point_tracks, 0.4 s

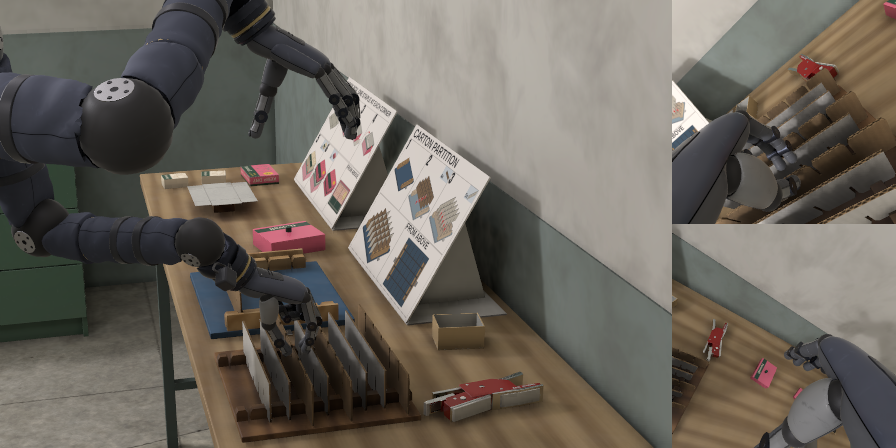R -42 -122 1418, 1 95 31, 100 -3 6, 96, tips 15 -12 123, 21 106 124, 4 106 125, -13 107 122, -28 104 102. L -63 186 1719, 18 92 35, -96 24 -16, 12, tips 15 -33 124, 24 -61 126, 7 -60 125, -10 -40 66, -22 -39 59. Base. Camera 789, -1 -95 -31
0: (299.7, 31.8, 1.380)
1: (255.5, 128.1, 1.414)
2: (347.1, 125.9, 1.421)
3: (0.015, -0.012, 0.123)
4: (0.021, 0.106, 0.124)
5: (0.004, 0.106, 0.125)
6: (-0.013, 0.107, 0.122)
7: (-0.028, 0.104, 0.102)
10: (279.2, 273.1, 1.677)
11: (284.2, 346.7, 1.716)
12: (304.3, 341.3, 1.721)
13: (0.015, -0.033, 0.124)
14: (0.024, -0.061, 0.126)
15: (0.007, -0.060, 0.125)
16: (-0.010, -0.040, 0.066)
17: (-0.022, -0.039, 0.059)
base: (0.000, 0.000, 0.000)

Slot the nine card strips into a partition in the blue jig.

0: (299.7, 31.8, 1.381)
1: (255.5, 128.0, 1.414)
2: (347.1, 125.8, 1.422)
10: (279.1, 280.4, 1.681)
11: (284.0, 353.7, 1.720)
12: (304.1, 348.3, 1.725)
13: (0.015, -0.034, 0.125)
14: (0.024, -0.060, 0.126)
16: (-0.010, -0.040, 0.065)
17: (-0.021, -0.039, 0.059)
